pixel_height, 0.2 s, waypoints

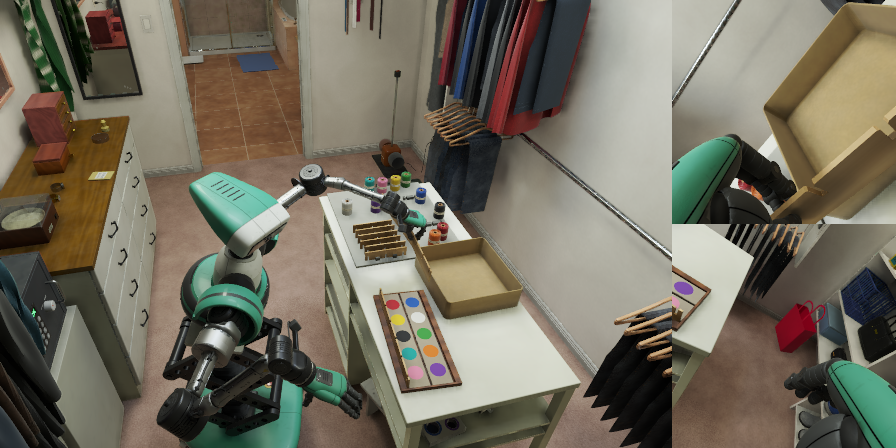R -10 1009 645, 0 100 0, 100 0 -2, 96, tips 15 -12 123, 21 106 124, 4 106 125, -13 107 122, -28 104 102. L 295 1117 1406, 1 98 21, -98 5 -17, 0, tips 15 -38 124, 24 -53 126, 6 -53 125, -10 -42 56, -22 -42 51. Base. Camera 1293, 0 60 80, 100 0 0

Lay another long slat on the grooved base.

R330402284 L414255177500499500501t502486495i498508497m499507496r500500500l501500500 B500500500
